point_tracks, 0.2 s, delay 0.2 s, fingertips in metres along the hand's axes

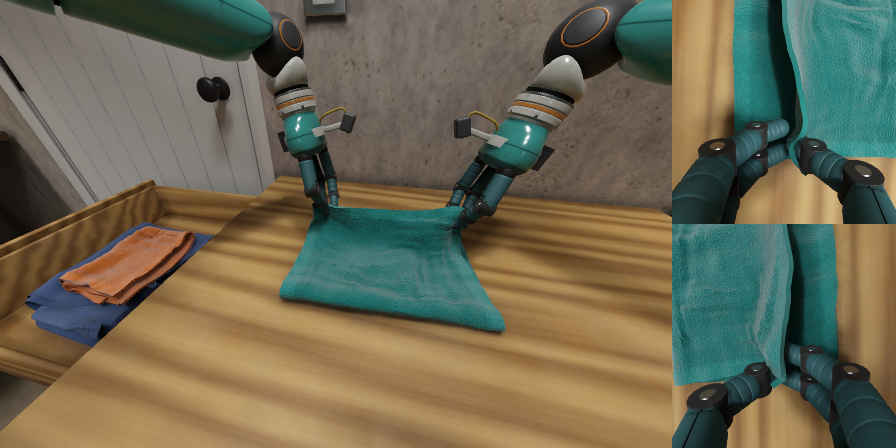R 199 -9 359, -33 81 48, 20 -44 88, 0, tips 0 -8 145, 12 4 147, -12 3 147. L -17 -37 398, 27 88 38, -21 44 -87, 0, tips 0 10 146, 12 -4 147, -12 -3 147. Base. Head 6 34. Camera 1059, 0 -83 -56
0: (512.4, 143.7, 0.301)
1: (460.7, 219.8, 0.350)
2: (457.2, 214.6, 0.368)
3 thumb: (0.000, -0.008, 0.145)
4 index: (0.012, 0.004, 0.147)
5 middle: (-0.012, 0.003, 0.147)
10: (303.4, 132.3, 0.352)
11: (323.8, 204.5, 0.389)
12: (326.6, 200.4, 0.407)
13 thumb: (0.000, 0.010, 0.146)
14 index: (0.012, -0.004, 0.147)
15 middle: (-0.012, -0.003, 0.147)
base: (0.000, 0.000, 0.000)
head: (0.101, 0.600)

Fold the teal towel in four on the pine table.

0: (508.6, 146.3, 0.308)
1: (458.9, 220.7, 0.357)
2: (455.5, 215.6, 0.375)
3 thumb: (0.000, 0.019, 0.129)
4 index: (0.012, -0.018, 0.135)
5 middle: (-0.012, -0.018, 0.135)
10: (304.7, 134.8, 0.360)
11: (324.6, 205.5, 0.396)
12: (327.3, 201.5, 0.414)
13 thumb: (0.000, -0.018, 0.129)
14 index: (0.012, 0.019, 0.134)
15 middle: (-0.012, 0.020, 0.134)
